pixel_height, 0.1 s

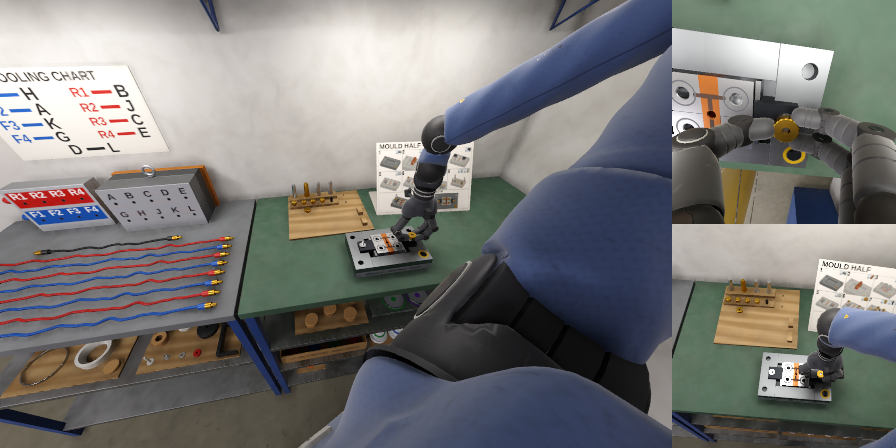R 259 543 562, 1 100 0, 97 -1 23, 14, tips 0 -20 158, 15 17 160, -15 16 159. Base. Head -44 40. Camera 609, 0 65 76, 100 0 0

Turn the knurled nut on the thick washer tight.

R410237066500551500486t500517491i500486494m500488494 B500500500 E500500
